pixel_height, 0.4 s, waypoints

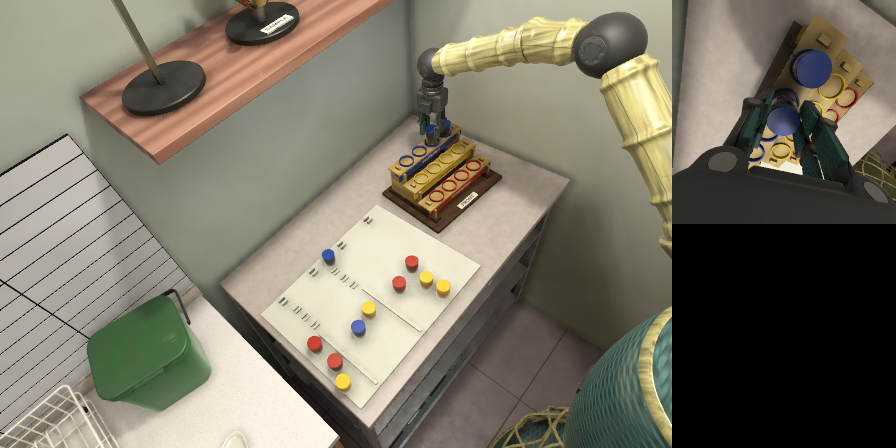R 163 918 1095, 0 100 0, 82 0 -57, 37. Base. Camera 1123, -13 77 62, 99 16 0

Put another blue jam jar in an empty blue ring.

R431130194498500501495 B500500500
